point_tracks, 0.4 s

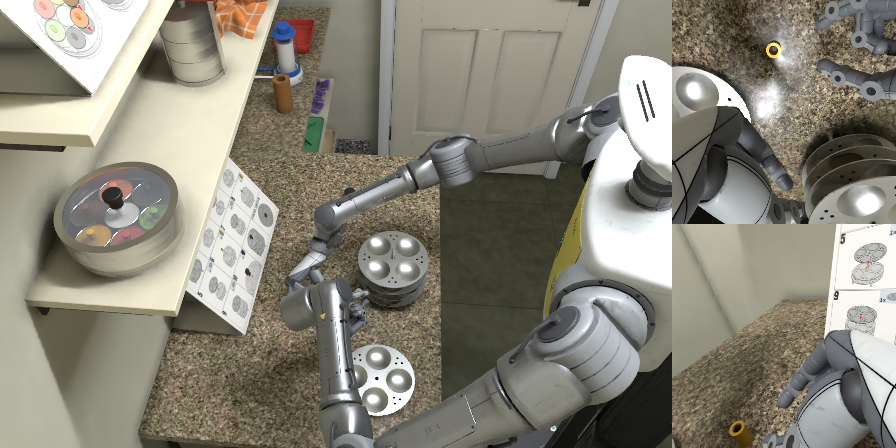R -60 217 1427, 26 96 1, -95 26 -14, 16, tips 15 27 134, 16 73 136, 7 47 80, -11 43 71. L 65 174 1337, 70 -39 60, 2 -83 -55, 3, tips 16 -36 134, 17 -65 136, 7 -47 80, -11 -44 71. Base. Camera 2141, -4 -64 -77
0: (297.9, 264.2, 1.425)
1: (317.9, 308.8, 1.429)
2: (303.7, 313.0, 1.424)
3: (0.015, 0.027, 0.134)
4: (0.016, 0.073, 0.136)
5: (0.007, 0.047, 0.080)
6: (-0.011, 0.043, 0.071)
10: (326.3, 323.3, 1.265)
11: (363.3, 294.1, 1.331)
12: (362.9, 301.7, 1.344)
13: (0.016, -0.036, 0.134)
14: (0.017, -0.065, 0.136)
15: (0.007, -0.047, 0.080)
16: (-0.011, -0.044, 0.071)
base: (0.000, 0.000, 0.000)

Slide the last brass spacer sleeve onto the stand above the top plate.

0: (299.9, 270.4, 1.424)
1: (320.9, 314.6, 1.427)
2: (307.1, 319.2, 1.421)
3: (0.014, 0.027, 0.134)
5: (0.007, 0.047, 0.079)
10: (326.8, 324.5, 1.264)
11: (363.8, 295.1, 1.330)
12: (363.3, 302.8, 1.343)
15: (0.007, -0.047, 0.079)
